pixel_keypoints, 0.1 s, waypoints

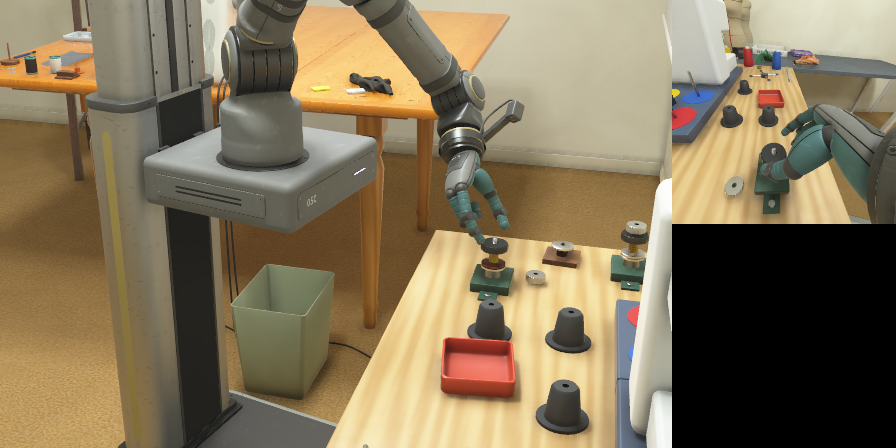R 206 6 1198, 48 87 -8, -64 29 -71, 32, tips 13 8 105, 12 70 106, 6 36 62. Base. Camera 544, 0 -92 -38

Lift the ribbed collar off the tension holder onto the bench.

R609408504664513504642532502t500499500i500500500m500500500 B500499500
